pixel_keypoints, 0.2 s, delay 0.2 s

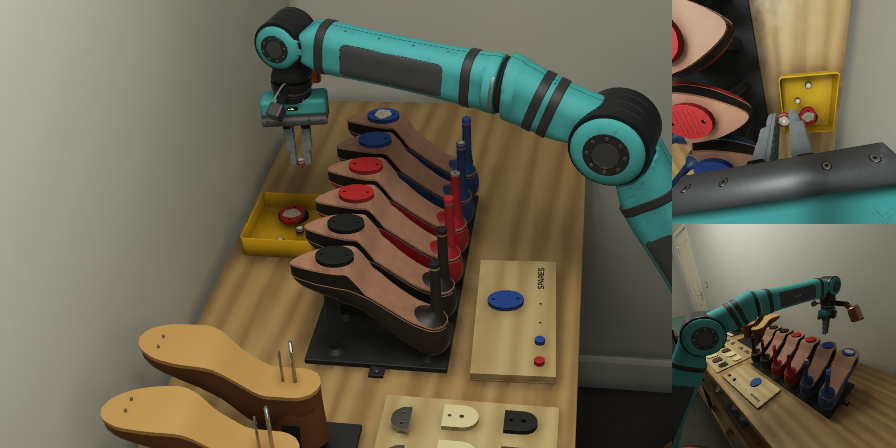R -61 -117 1951, 9 83 55, -99 4 10, 14. Base. Camera 1174, -8 -83 -55

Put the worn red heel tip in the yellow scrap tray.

R448404540460489539450488539 B500500500
